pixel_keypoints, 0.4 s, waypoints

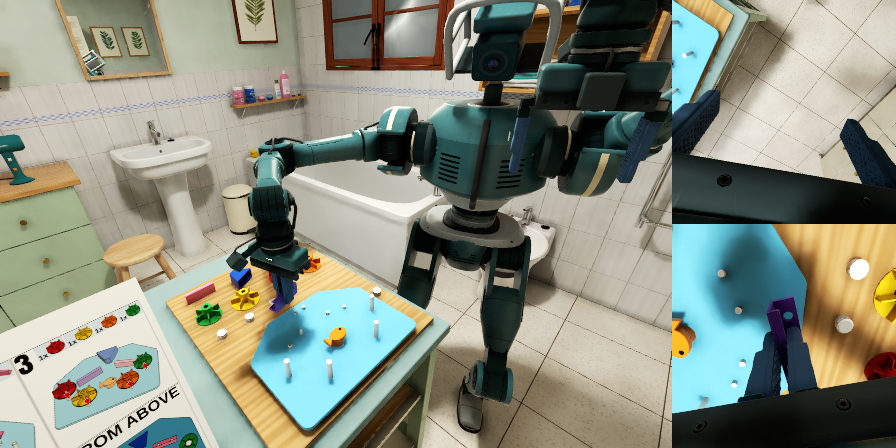R -105 147 646, 5 88 48, -87 -20 46, 8. L 302 -74 409, 5 88 48, 90 17 -39, 110. Base. Camera 527, -5 -88 -48

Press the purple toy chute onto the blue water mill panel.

R453578424465654434456649427 L761260500 B500500500
